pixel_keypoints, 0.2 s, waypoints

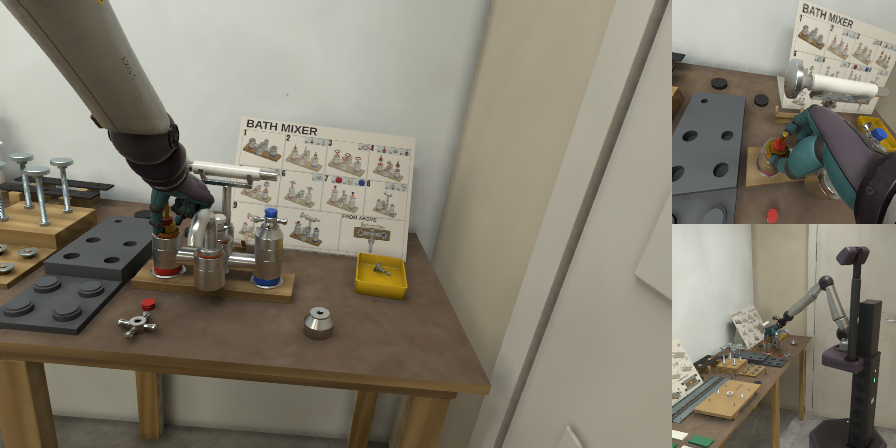R -290 -1 708, -42 76 50, 42 -32 85, 17, tips 17 24 124, 16 67 125, 7 45 62, -10 43 56, -22 41 51. Base. Camera 407, 12 -92 -36

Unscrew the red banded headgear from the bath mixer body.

R348413495323504495344492503t499495500i499508500m500499506r500498506l500499503 B500500500
